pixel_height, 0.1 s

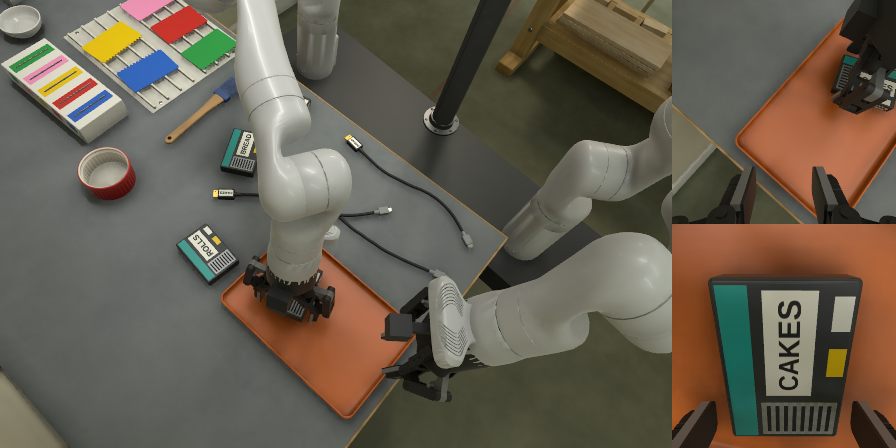R -14 757 223, -6 98 -16, 93 0 -36, 85. L 136 614 121, -47 88 1, 2 0 100, 39. Camera 785, 8 89 44, 100 -9 0

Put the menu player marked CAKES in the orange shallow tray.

R287301036500500500500 L397351171
